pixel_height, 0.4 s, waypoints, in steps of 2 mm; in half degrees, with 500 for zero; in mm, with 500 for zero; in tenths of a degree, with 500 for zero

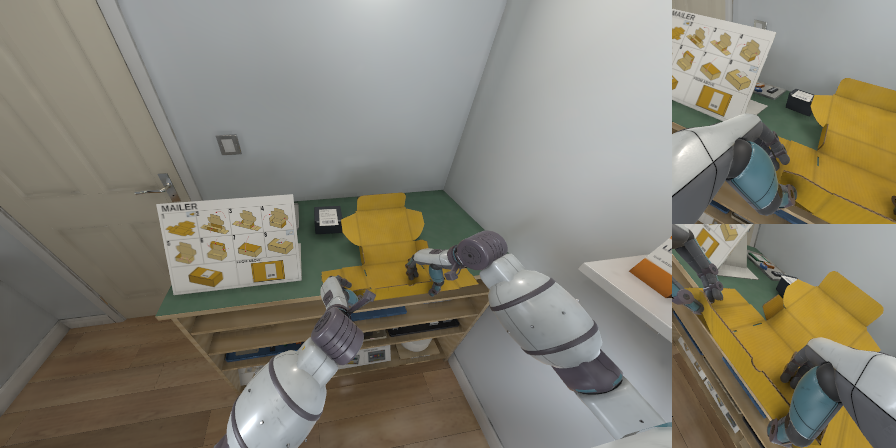R 290 624 469, 3 100 -6, -50 7 86, 62, tips 22 16 153, 30 98 154, 6 98 154. L 51 609 420, 52 71 47, 67 0 -74, 34, tips 22 -31 153, 30 -85 155, 6 -85 154. Base. Camera 1529, 0 62 78, 100 0 0

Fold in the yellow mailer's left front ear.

R421283450499501500501t500501500i500501500m500501500 L353282461496471504501t500500500m500500501 B500500500
